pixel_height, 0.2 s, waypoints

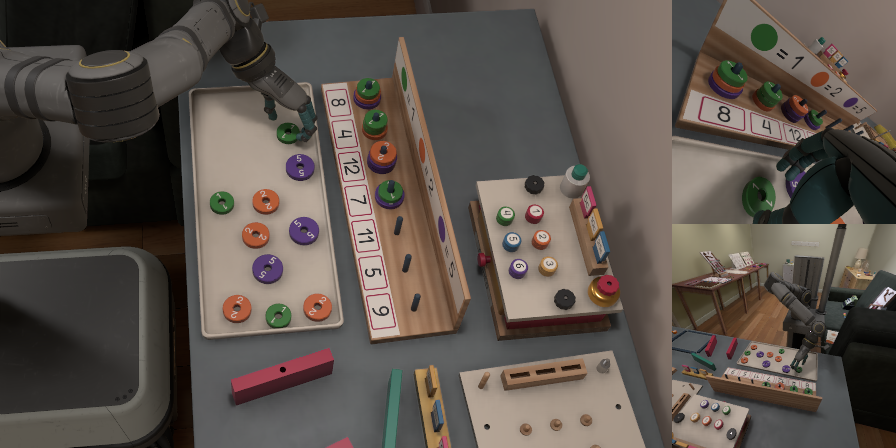R -3 1187 882, 0 100 0, 85 0 -53, 42, tips 12 12 104, 18 67 105, 3 67 105. Base. Camera 1226, 5 86 51, 100 -6 0

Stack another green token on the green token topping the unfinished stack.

R287126027500500500499t501501500i500499500m500499500 B500500500
